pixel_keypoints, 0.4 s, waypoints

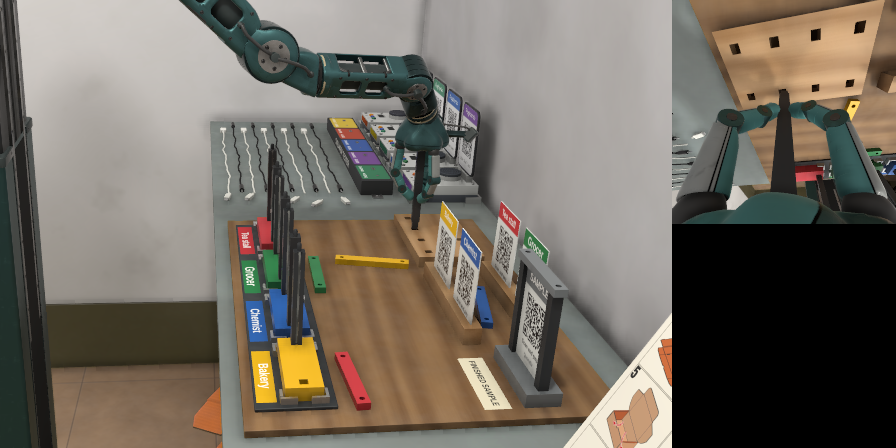R 155 -59 1626, -5 93 36, -50 29 -82, 11, tips 0 -15 152, 13 8 152, -10 6 152. Base. Camera 633, 5 -93 -36

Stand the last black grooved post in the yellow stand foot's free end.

R580357446577450445572455450t500517491i481488488m518490488
